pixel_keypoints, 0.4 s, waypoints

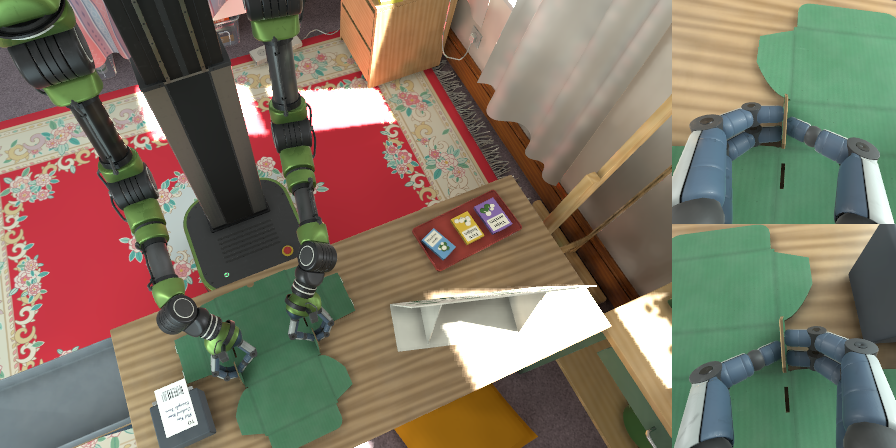R -246 379 1253, 26 87 42, -91 36 -18, 0, tips 0 -7 128, 12 7 130, -12 8 130. L -53 302 1290, 26 87 41, -92 36 -19, 0, tips 0 8 128, 12 -7 130, -12 -7 130. Base. Camera 2198, 1 -42 -91

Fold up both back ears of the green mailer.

R383661472405715473396720473t500509493i500492495m500492496 L465609473t500492495i500506497m500507496 B500500500
